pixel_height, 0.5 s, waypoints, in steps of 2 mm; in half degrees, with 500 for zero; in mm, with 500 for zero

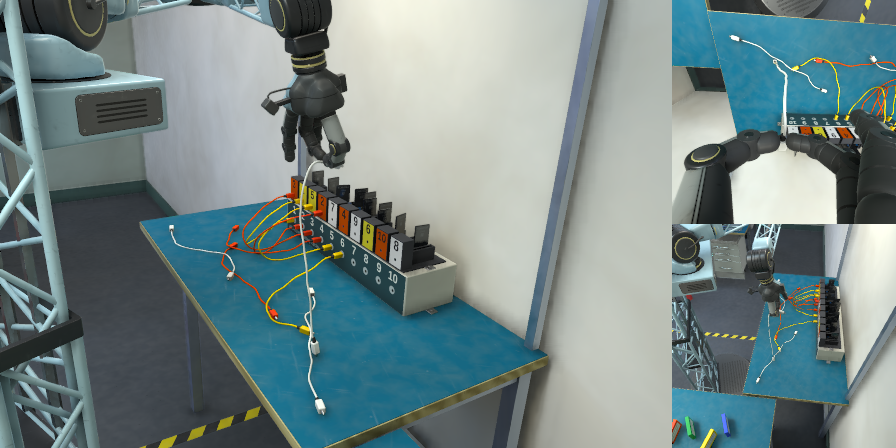R -10 277 1025, 18 97 16, -52 -5 85, 6, tips 0 -17 159, 30 95 176, 0 12 160, -30 95 177. Camera 1493, 1 37 93, 100 -4 0

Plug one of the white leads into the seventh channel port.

R290188555502501498494t500511493i500500499m500485491r500501500
